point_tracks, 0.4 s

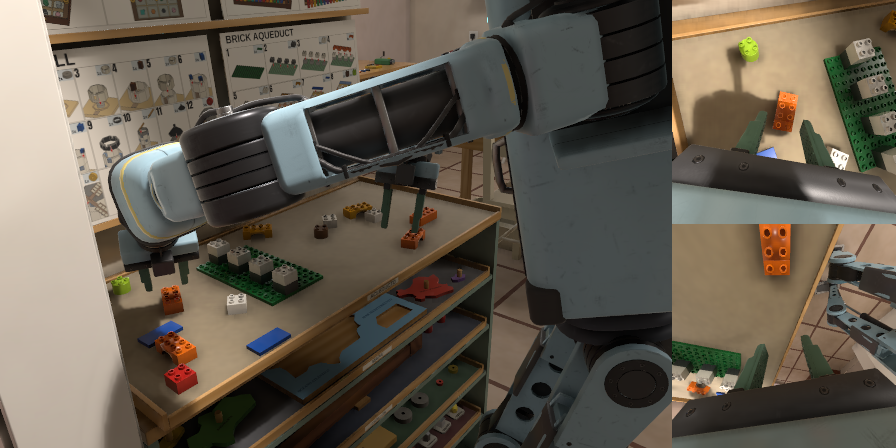R 121 0 1056, -13 98 14, 96 16 -22, 47. L -284 93 937, -13 62 77, 94 -17 30, 47. Base. Camera 1305, -5 -92 -38
0: (408.3, 159.4, 1.039)
1: (381.7, 220.3, 1.063)
2: (416.7, 225.8, 1.049)
10: (156.8, 234.9, 0.844)
11: (185.4, 274.4, 0.947)
12: (144.4, 282.5, 0.927)
base: (0.000, 0.000, 0.000)

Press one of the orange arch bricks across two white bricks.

0: (415.1, 155.8, 1.103)
1: (392.3, 214.2, 1.127)
2: (424.3, 218.5, 1.099)
10: (156.9, 234.9, 0.844)
11: (185.5, 274.4, 0.947)
12: (144.4, 282.5, 0.927)
